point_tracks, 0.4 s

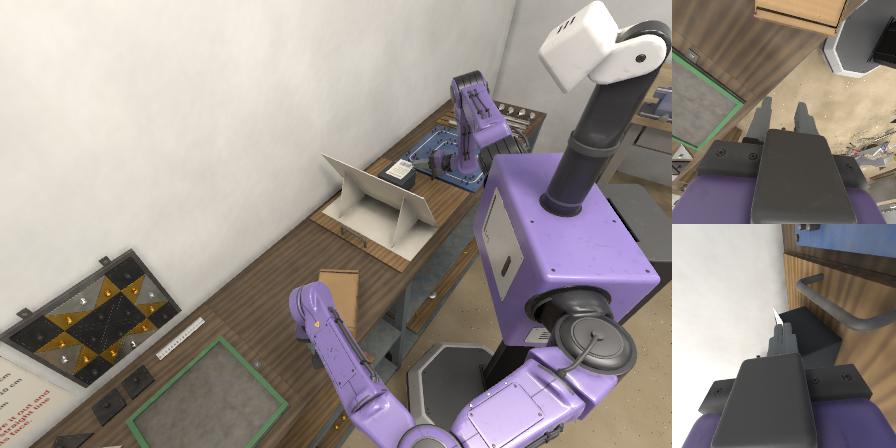R 333 -250 1423, -78 -8 62, 36 76 54, 0. L -31 304 842, 9 69 72, 99 2 -13, 35. Base. Camera 976, -9 -69 -72
0: (443.0, 162.2, 1.348)
1: (414.4, 161.0, 1.417)
2: (415.5, 165.1, 1.428)
10: (316.4, 323.2, 0.756)
11: (333.5, 346.9, 0.839)
12: (311.6, 345.5, 0.846)
base: (0.000, 0.000, 0.000)

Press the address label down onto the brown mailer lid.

0: (442.1, 158.1, 1.322)
1: (413.1, 157.5, 1.393)
2: (414.3, 161.8, 1.404)
10: (316.2, 322.4, 0.757)
11: (333.3, 346.2, 0.840)
12: (311.4, 344.8, 0.847)
